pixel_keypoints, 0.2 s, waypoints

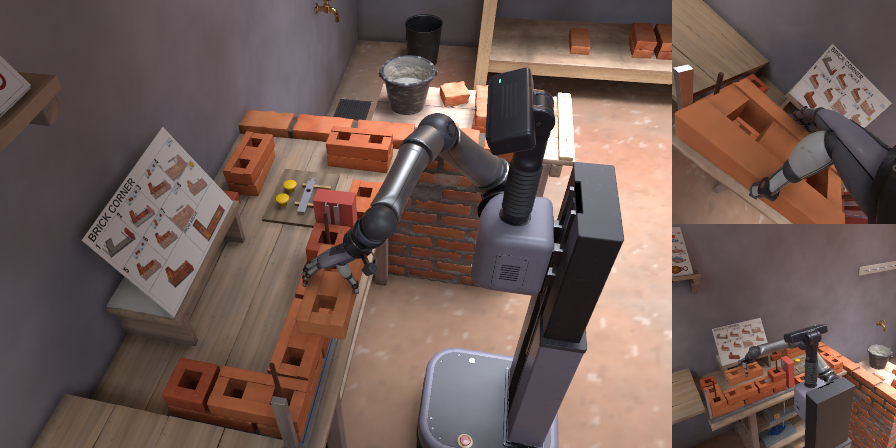R -8 138 1263, 2 83 56, -97 -12 21, 81, tips 11 -12 101, 17 98 97, 3 98 100, -11 99 97. Base. Camera 1344, -7 -69 -72

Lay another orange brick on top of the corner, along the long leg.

R492528496516599497471590497t501527504i500487504m500491501r500498501 B525535498
